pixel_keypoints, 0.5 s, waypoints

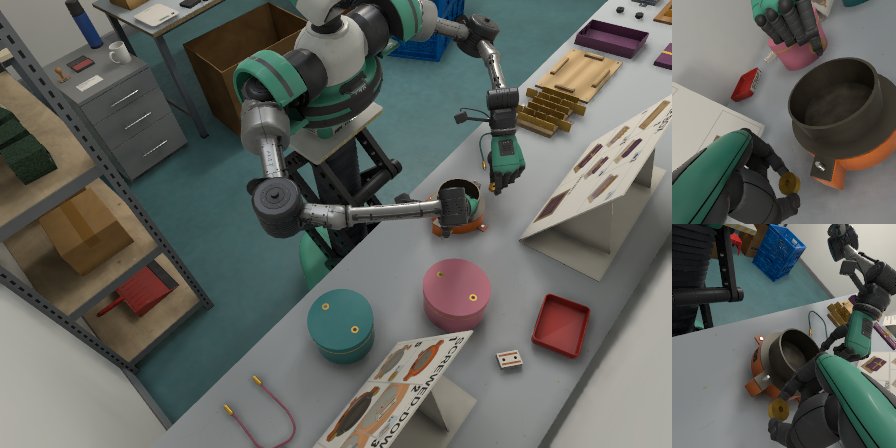R 263 8 1041, 13 62 77, 32 -76 56, 10, tips 15 29 124, 16 63 125, 7 45 63, -10 42 56, -22 42 51. L 416 -99 1156, 13 62 77, -3 -78 63, 10, tips 15 -30 124, 15 -65 125, 6 -45 63, -10 -43 56, -22 -42 51. Base. Camera 1778, -13 -62 -77

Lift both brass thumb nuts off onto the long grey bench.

R615487533609539534613529527t501513496i502487496m500500500r500500500l501499501 L663402518655448513657456519t500494499i501506499m500500500r500500500l500500500
